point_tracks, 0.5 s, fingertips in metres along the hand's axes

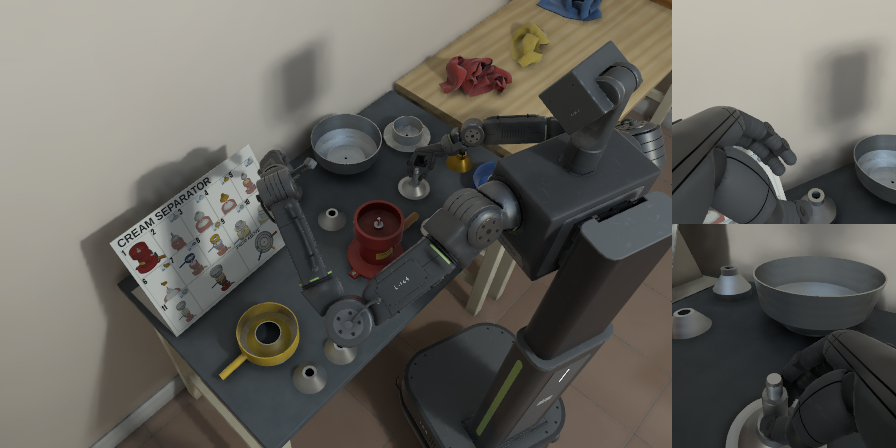R 234 -141 1706, -36 89 29, -83 -44 33, 13, tips 12 26 104, 19 51 105, 5 52 105, -8 34 53, -18 33 48. L -107 -129 1348, 35 9 93, 65 69 -31, 30, tips 12 -18 105, 20 -60 105, 5 -60 105, -8 -34 56, -18 -33 50. Base. Camera 2117, 0 -60 -80
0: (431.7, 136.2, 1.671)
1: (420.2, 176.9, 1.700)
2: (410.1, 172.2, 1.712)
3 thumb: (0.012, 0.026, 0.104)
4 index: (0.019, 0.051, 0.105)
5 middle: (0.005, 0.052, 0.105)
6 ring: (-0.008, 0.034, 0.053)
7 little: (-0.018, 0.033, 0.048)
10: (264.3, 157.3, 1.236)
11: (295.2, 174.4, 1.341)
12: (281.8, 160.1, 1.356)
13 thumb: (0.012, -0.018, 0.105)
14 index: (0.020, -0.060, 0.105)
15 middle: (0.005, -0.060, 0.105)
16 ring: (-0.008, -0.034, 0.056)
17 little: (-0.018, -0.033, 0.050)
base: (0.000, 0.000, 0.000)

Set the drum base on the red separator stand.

0: (432.8, 123.4, 1.613)
1: (418.8, 164.8, 1.645)
2: (412.4, 161.8, 1.652)
3 thumb: (0.015, 0.047, 0.096)
4 index: (0.018, 0.041, 0.101)
5 middle: (0.005, 0.041, 0.100)
6 ring: (-0.008, 0.034, 0.050)
7 little: (-0.017, 0.033, 0.045)
10: (264.2, 157.2, 1.237)
11: (295.2, 174.4, 1.341)
12: (281.6, 160.0, 1.356)
14 index: (0.020, -0.061, 0.105)
16 ring: (-0.008, -0.034, 0.055)
